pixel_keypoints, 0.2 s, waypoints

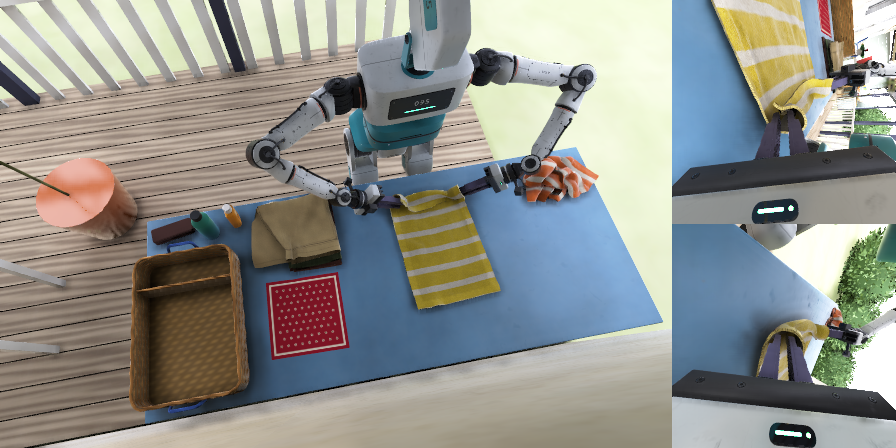R 233 -77 1388, 85 5 53, 48 -50 -72, 13. L 458 -115 1395, -82 34 46, -56 -33 -76, 13. Base. Camera 1296, -3 -37 -93

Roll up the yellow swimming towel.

R533464499555473499561465499 L655434499622449496624456502 B500500500
